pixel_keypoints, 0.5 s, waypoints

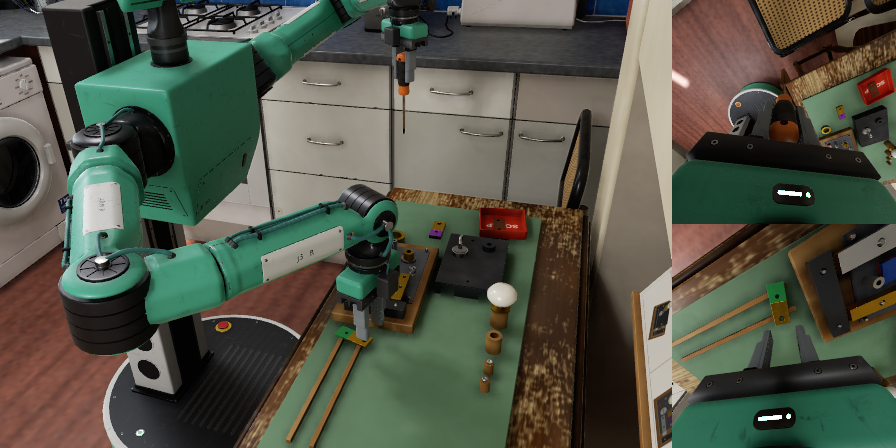R 56 163 1014, 6 86 51, 58 -44 68, 34. L 158 -346 1446, 5 86 50, 55 39 -73, 31. Base. Camera 1469, -5 -86 -51

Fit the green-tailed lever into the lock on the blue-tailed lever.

R531580516524683515541656514 L567198500570278508564275492 B500500499
